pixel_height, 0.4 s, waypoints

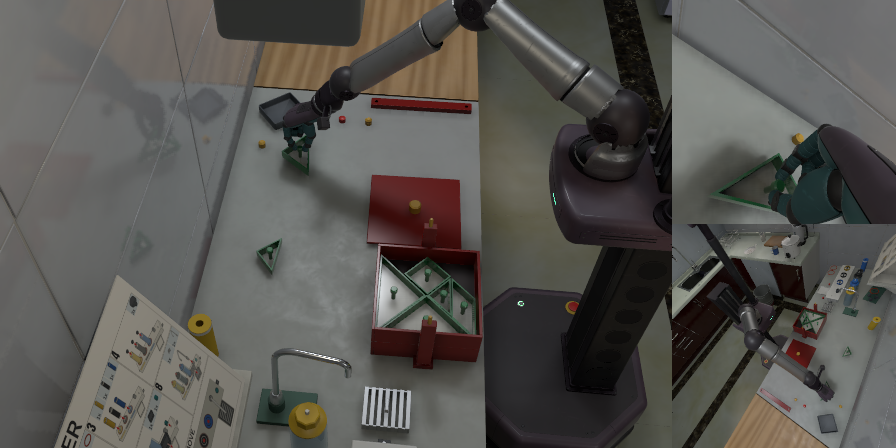R -95 1319 1369, 0 100 0, -97 0 24, 3, tips 15 34 125, 16 59 126, 7 44 66, -9 40 59, -21 40 54. Base. Camera 1363, 0 76 65, 100 0 0

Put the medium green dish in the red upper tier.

R304119130500512500497t501509498i501491497m500500496r500501498l500501498 B500500500
